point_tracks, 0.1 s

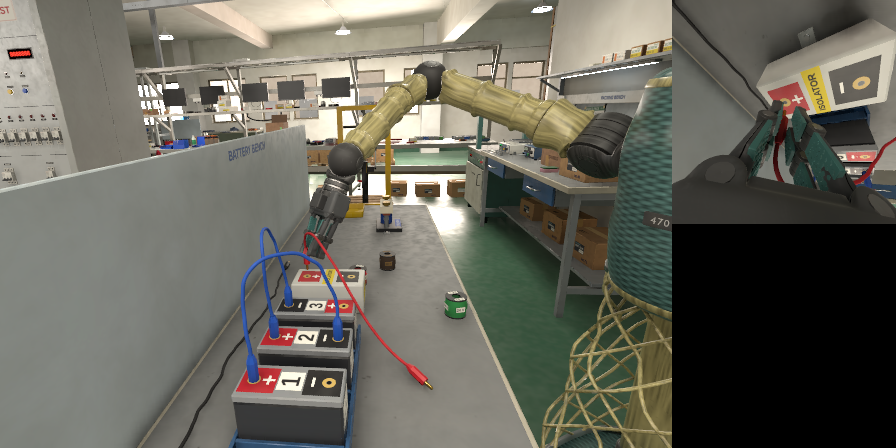R -54 61 897, -34 94 -5, 67 20 -71, 15. Base. Camera 460, -4 -95 -29
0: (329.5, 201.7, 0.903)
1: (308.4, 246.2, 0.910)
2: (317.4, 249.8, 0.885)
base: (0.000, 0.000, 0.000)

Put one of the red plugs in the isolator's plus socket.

0: (328.6, 205.6, 0.907)
1: (310.0, 250.8, 0.910)
2: (315.1, 252.9, 0.895)
